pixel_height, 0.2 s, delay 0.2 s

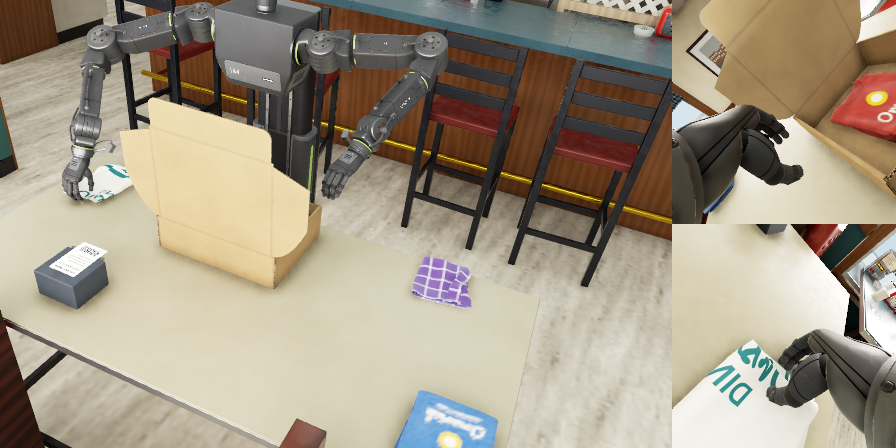R -667 1014 1503, 8 98 17, -40 18 -90, 33, tips 13 16 104, 17 63 105, 4 61 105, -11 61 103, -23 65 92. L 67 829 1323, -16 97 -20, 61 26 75, 40, tips 13 -13 104, 17 -66 106, 4 -66 105, -11 -66 102, -23 -68 92. Base. Camera 1031, 5 58 82, 100 -9 0

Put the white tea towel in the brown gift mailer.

R085192015501500499490t500505500i500494500m500493500r500491500l500494500 L332191202500500500501t500500500m500500499r500500500l500500500 B500500500
